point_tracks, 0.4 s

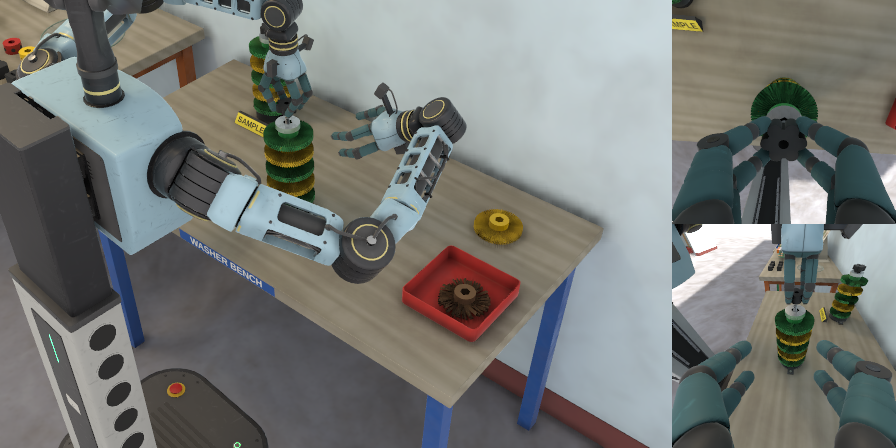R 35 -180 1643, -72 2 69, 57 -54 61, 67, tips 19 -41 131, 19 42 131, -19 42 131, -19 -42 131. L -105 -254 1757, 0 76 65, 81 38 -45, 23, tips 19 19 130, 19 -20 130, -19 -20 130, -19 20 130. Base. Camera 1244, 0 -75 -66
0: (398.9, 126.6, 1.560)
1: (340.0, 143.4, 1.616)
2: (364.4, 122.7, 1.670)
3: (0.019, -0.041, 0.131)
4: (0.019, 0.042, 0.131)
5: (-0.019, 0.042, 0.131)
6: (-0.019, -0.042, 0.131)
10: (283.2, 54.0, 1.678)
11: (293.6, 107.3, 1.747)
12: (277.8, 100.8, 1.767)
13: (0.019, 0.019, 0.130)
14: (0.019, -0.020, 0.130)
15: (-0.019, -0.020, 0.130)
16: (-0.019, 0.020, 0.130)
base: (0.000, 0.000, 0.000)

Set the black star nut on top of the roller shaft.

0: (398.9, 126.6, 1.560)
1: (339.9, 143.4, 1.616)
2: (364.5, 122.6, 1.670)
3: (0.019, -0.042, 0.131)
10: (283.6, 60.3, 1.688)
11: (291.2, 111.9, 1.761)
12: (281.0, 107.7, 1.773)
13: (0.019, 0.000, 0.123)
14: (0.019, 0.012, 0.114)
15: (-0.019, 0.011, 0.115)
16: (-0.019, -0.011, 0.115)
